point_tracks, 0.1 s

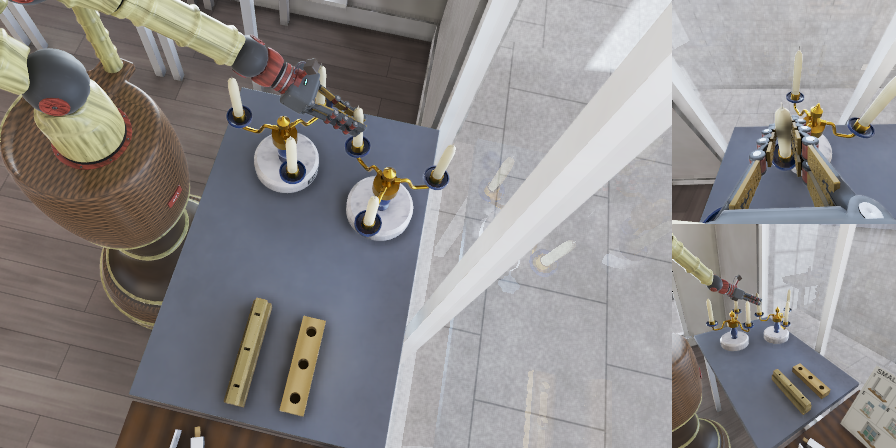R 45 -233 1184, 82 41 39, -23 87 -44, 21. Camera 1247, 5 -39 -92
0: (310.7, 94.1, 1.137)
1: (356.7, 114.0, 1.193)
2: (352.9, 128.1, 1.175)

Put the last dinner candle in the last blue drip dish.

0: (311.2, 98.7, 1.144)
1: (356.4, 115.7, 1.209)
2: (351.0, 136.2, 1.184)
